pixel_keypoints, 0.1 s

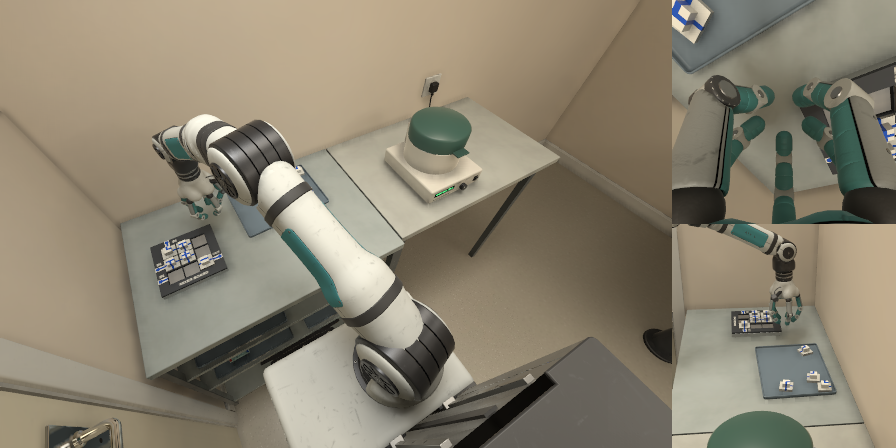R -397 -49 920, -1 57 82, -76 53 -38, 39, tips 0 -28 146, 26 -9 146, 15 22 146, -16 22 147, -26 -9 147. Base. Camera 790, 0 -60 -80

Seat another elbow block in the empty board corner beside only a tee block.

R376417536397449536379465531t500500500i500500500m501501500r500500500l500500500 B500500500
